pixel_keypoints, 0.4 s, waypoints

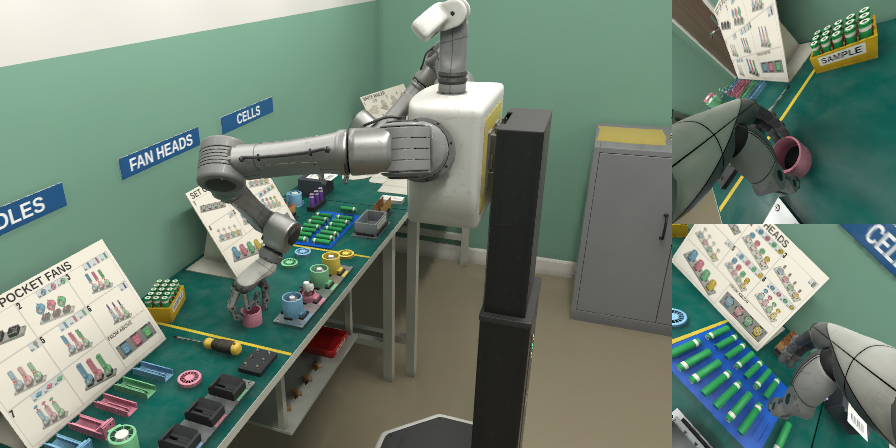R -5 -155 2101, 3 92 40, -99 -3 14, 56, tips 13 15 134, 25 87 136, 7 87 136, -11 43 71. L -226 229 1563, 4 92 40, 80 -27 54, 59, tips 12 -13 134, 26 -88 135, 7 -89 135, -11 -43 71. Base. Camera 863, -4 -92 -40

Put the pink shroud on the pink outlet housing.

R497386499510434500486434500t500500500i500500500m500499500r500500499 L411566500427619498404632502t501495500i500507500m500508500r500500500 B500501500
